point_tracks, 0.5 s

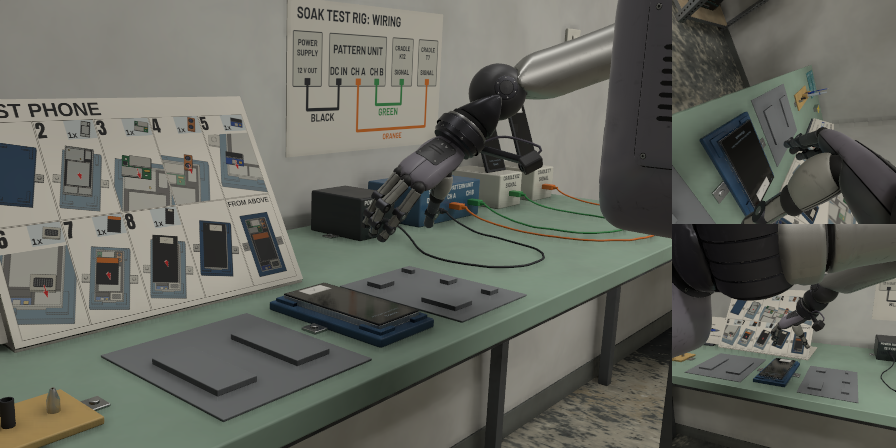R 87 3 918, -32 83 46, -68 14 -72, 81, tips 13 -11 103, 17 89 104, 3 90 105, -10 90 102. Base. Camera 310, 2 -98 -21
0: (442.0, 140.6, 0.863)
1: (428.8, 220.0, 0.954)
2: (379.5, 231.6, 0.882)
3: (0.013, -0.011, 0.103)
4: (0.017, 0.089, 0.104)
5: (0.003, 0.090, 0.105)
6: (-0.010, 0.090, 0.102)
base: (0.000, 0.000, 0.000)

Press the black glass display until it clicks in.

done
